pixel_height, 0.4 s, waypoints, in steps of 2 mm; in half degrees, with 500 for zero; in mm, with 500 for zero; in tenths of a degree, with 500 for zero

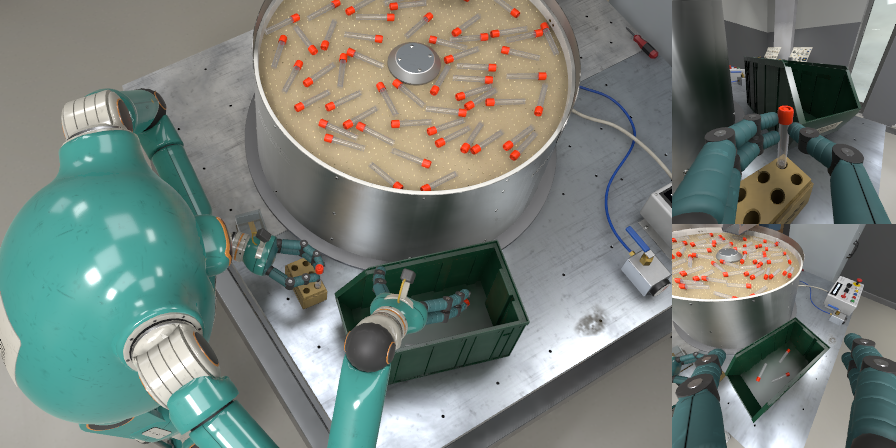R 205 1417 695, 42 57 70, 90 -15 -41, 126, tips 0 -75 146, 12 74 147, -12 74 147. L 34 1715 872, 96 8 -29, -28 -3 -96, 8, tips 0 13 145, 12 -14 146, -12 -11 146. Base. Camera 2522, 4 87 50, 100 -4 0

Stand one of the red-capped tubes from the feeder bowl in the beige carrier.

R419286553 L313272400500500498492t500490496i500507498m500507497
